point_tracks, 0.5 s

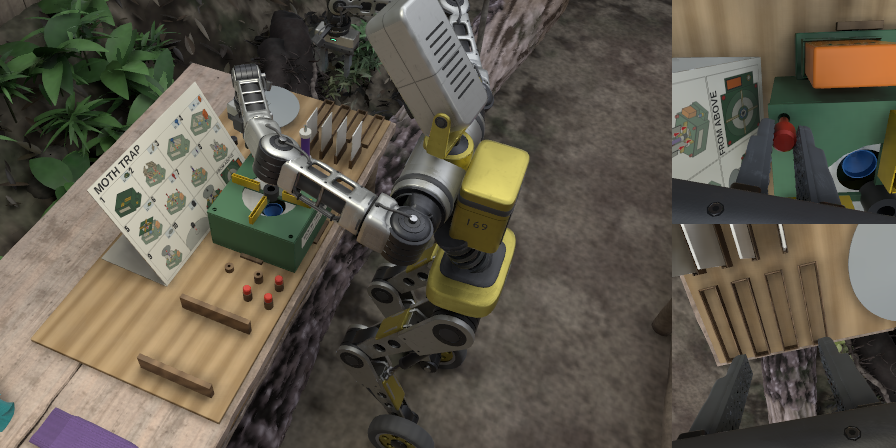R -1 -429 1773, -3 65 76, -92 -32 23, 55. L -211 -199 1631, -3 65 76, 79 49 -38, 18. Base. Camera 1289, 3 -65 -76
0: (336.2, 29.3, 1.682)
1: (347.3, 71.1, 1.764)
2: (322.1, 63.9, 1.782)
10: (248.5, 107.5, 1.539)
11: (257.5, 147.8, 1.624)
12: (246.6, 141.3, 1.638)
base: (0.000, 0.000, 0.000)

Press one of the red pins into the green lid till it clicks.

0: (336.2, 29.3, 1.682)
1: (347.3, 71.0, 1.764)
2: (322.1, 63.9, 1.782)
10: (249.3, 116.4, 1.560)
11: (255.6, 154.2, 1.647)
12: (249.7, 150.7, 1.655)
